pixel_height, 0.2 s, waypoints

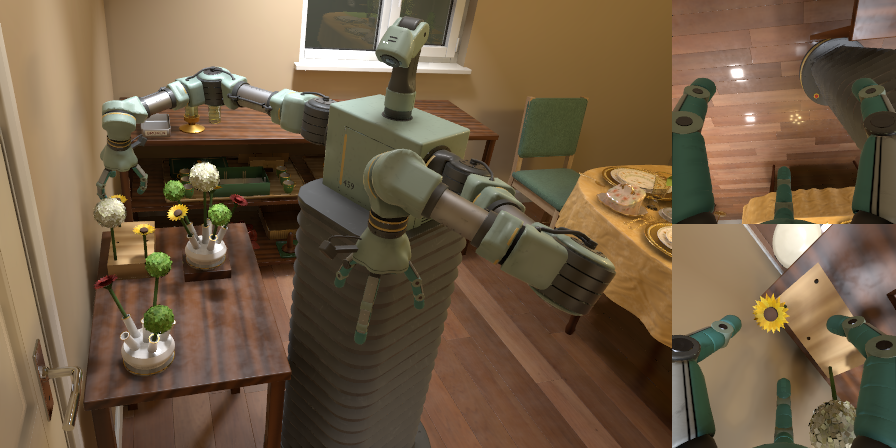R -542 731 1377, -17 96 23, 56 29 -78, 98, tips 0 -57 147, 49 28 147, -49 28 146. L 121 562 718, 0 100 0, -68 0 74, 142, tips 0 82 147, 71 -41 147, -71 -41 147. Base. Camera 940, 5 50 87, 99 -10 0

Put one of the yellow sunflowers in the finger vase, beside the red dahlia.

R117192178505508503501t500500500i500500500m500500500 L373304378 B500500500
